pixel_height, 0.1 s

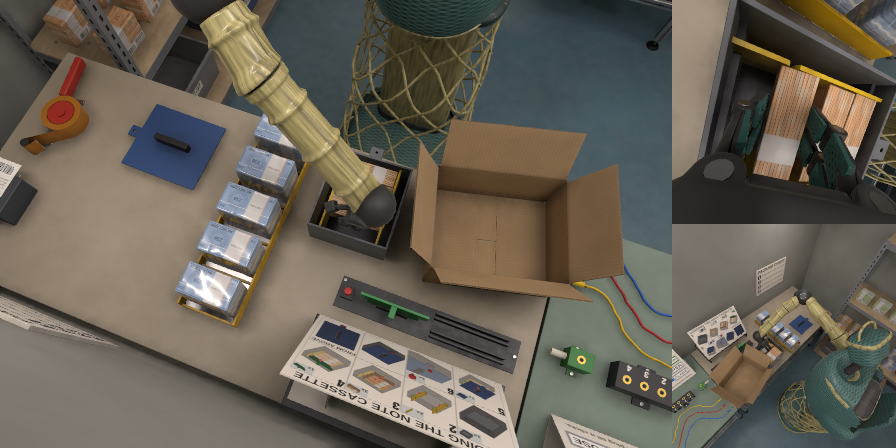R 24 1117 434, -16 93 32, 32 -26 91, 49. Base. Camera 1207, -2 94 34, 100 2 0

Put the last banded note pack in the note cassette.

R352209096500500500499 B500500500
